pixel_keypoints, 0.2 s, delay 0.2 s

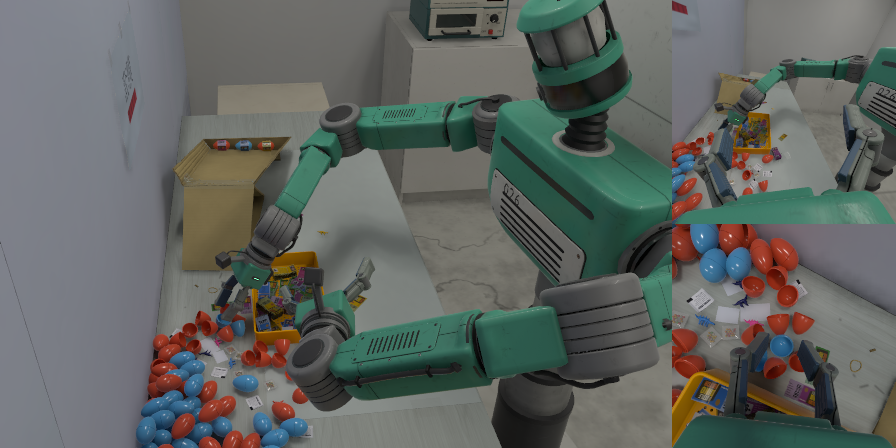R -239 181 1433, -54 80 26, -40 -51 76, 39. L -14 82 1038, 1 -49 87, 92 -33 -20, 116. Base. Camera 995, 2 -83 -55

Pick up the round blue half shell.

R414566502 L488649500531556500451598500 B500500500
